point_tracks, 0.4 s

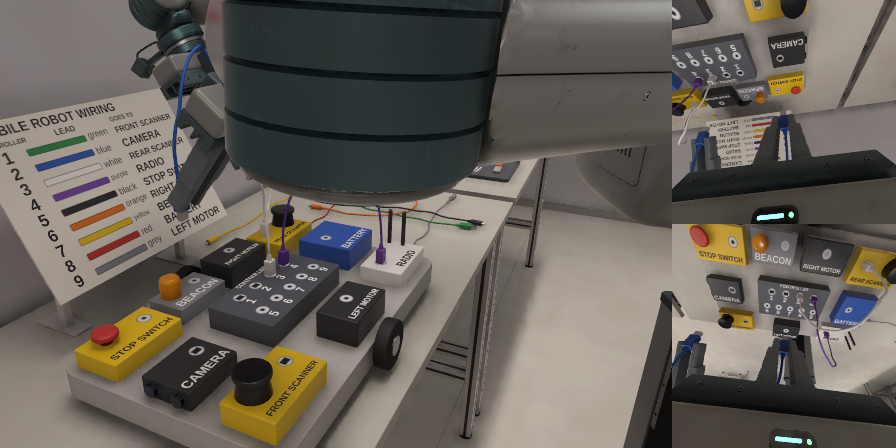R -140 -101 827, 46 88 12, 45 -35 82, 16. L -182 -34 665, -55 62 56, -45 35 -82, 16. Base. Camera 542, 0 -92 -39
0: (204.3, 84.8, 0.812)
1: (236.0, 159.7, 0.812)
2: (249.9, 153.8, 0.841)
10: (228.7, 123.9, 0.598)
11: (175.8, 199.5, 0.651)
12: (195.6, 190.5, 0.680)
base: (0.000, 0.000, 0.000)

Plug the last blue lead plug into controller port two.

0: (208.1, 134.5, 0.838)
1: (241.9, 205.3, 0.843)
2: (249.4, 201.3, 0.860)
10: (233.8, 193.3, 0.625)
11: (186.6, 257.6, 0.684)
12: (197.0, 251.4, 0.701)
base: (0.000, 0.000, 0.001)
